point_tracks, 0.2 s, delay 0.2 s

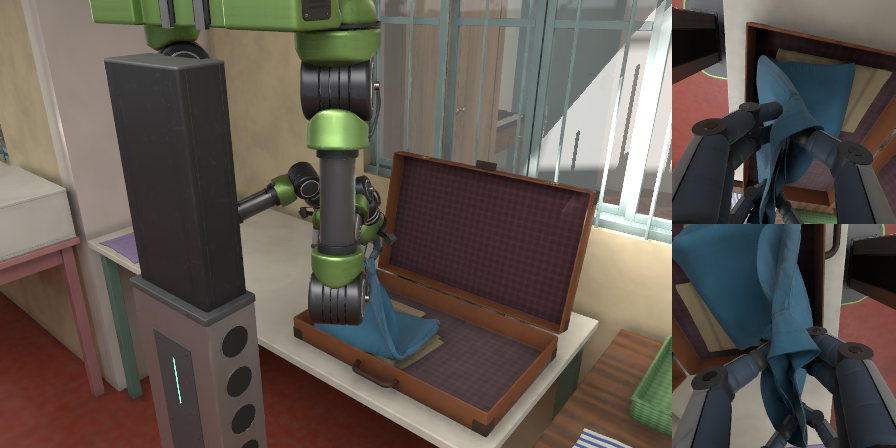R 76 112 1452, -8 90 43, -70 26 -67, 0, tips 0 -8 141, 12 8 144, -12 8 144. L -16 84 1526, 9 95 29, 60 -28 75, 0, tips 0 4 140, 12 -10 144, -12 -9 144. Base. Camera 1699, -2 -92 -39
0: (369.1, 224.6, 1.400)
1: (366.9, 265.2, 1.459)
2: (361.8, 267.6, 1.445)
3: (0.000, -0.008, 0.141)
4: (0.012, 0.008, 0.144)
5: (-0.012, 0.008, 0.144)
10: (325.0, 211.6, 1.491)
11: (331.3, 252.8, 1.533)
12: (326.8, 255.2, 1.518)
13: (0.000, 0.004, 0.140)
14: (0.012, -0.010, 0.144)
15: (-0.012, -0.009, 0.144)
base: (0.000, 0.000, 0.000)

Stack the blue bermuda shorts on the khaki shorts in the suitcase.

0: (375.6, 232.6, 1.432)
1: (374.6, 270.9, 1.495)
2: (369.6, 273.6, 1.483)
3: (0.000, 0.015, 0.128)
4: (0.012, -0.011, 0.135)
5: (-0.012, -0.011, 0.135)
10: (332.1, 219.0, 1.522)
11: (339.3, 258.1, 1.570)
12: (335.0, 260.9, 1.555)
13: (0.000, -0.016, 0.127)
14: (0.012, 0.008, 0.135)
15: (-0.012, 0.010, 0.135)
